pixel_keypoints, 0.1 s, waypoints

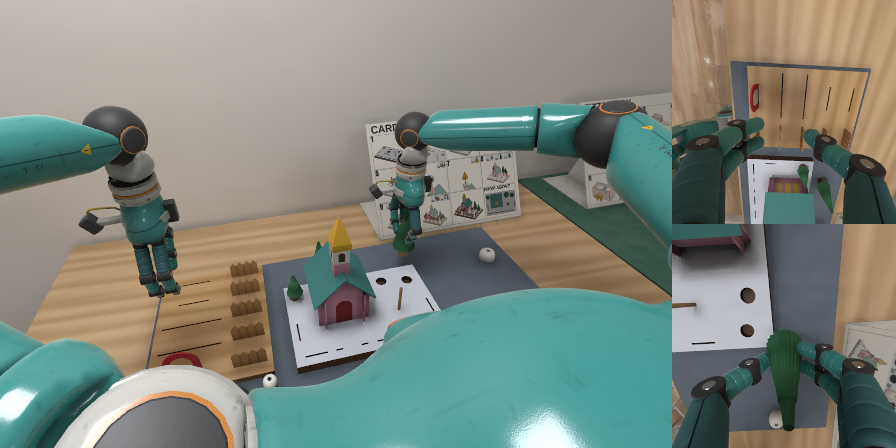R 154 19 827, 4 81 58, -23 -56 80, 27, tips 0 -22 145, 12 22 146, -12 22 147. L -269 81 600, 2 82 58, -23 -56 80, 43, tips 0 30 146, 12 -29 147, -12 -29 147. Base. Camera 1429, -3 -82 -58

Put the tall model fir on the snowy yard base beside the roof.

R552465436551546447546531435t500508498i500493498m500494498 L310481500336556497331592503t500500500i500500500m500500500 B499500500
